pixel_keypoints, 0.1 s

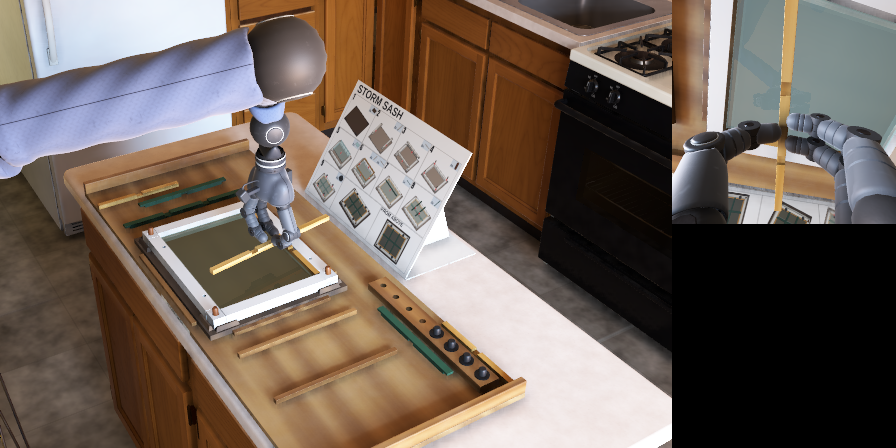R -132 34 1890, -2 83 55, -67 -42 61, 4, tips 0 -15 159, 15 12 161, -15 12 161. Base. Camera 1150, 1 -84 -54

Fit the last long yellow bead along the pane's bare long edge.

R426450499429526500423521497t500508495i500494497m500494497 B500500500
